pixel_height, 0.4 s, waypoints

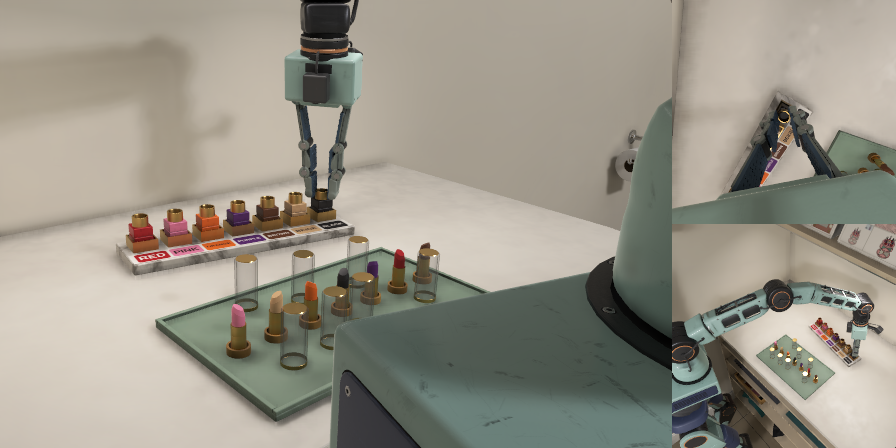R -9 260 905, 2 100 8, 97 0 -22, 20. Camera 328, 1 34 94, 100 -4 0

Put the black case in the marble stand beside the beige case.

R321182067500500500515
